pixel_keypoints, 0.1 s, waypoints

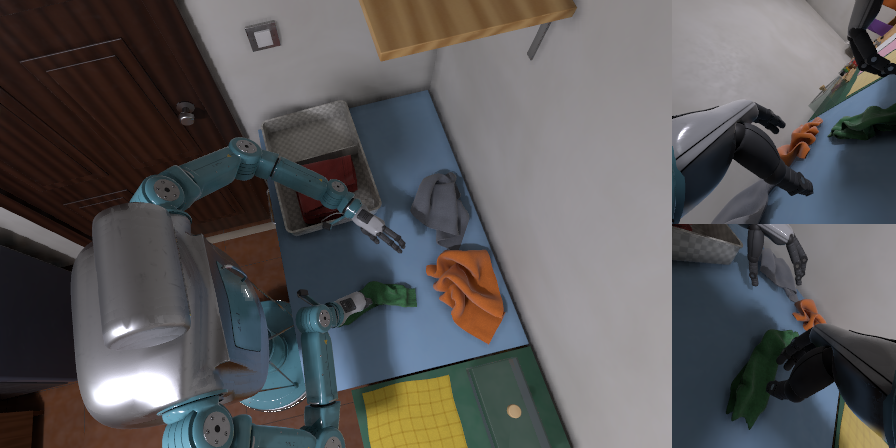R 48 244 1171, 8 37 93, 89 -44 10, 30, tips 15 25 125, 21 69 126, 4 70 125. L 155 61 1212, 58 62 54, -57 -17 81, 90, tips 15 6 124, 21 -99 126, 4 -99 125. Base. Camera 2044, -7 -37 -93

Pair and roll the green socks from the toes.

R509617521503635518520620520t500500500i500500500m500500500 L529492500540523497562534503t500500500i500500500m500500500 B500501500
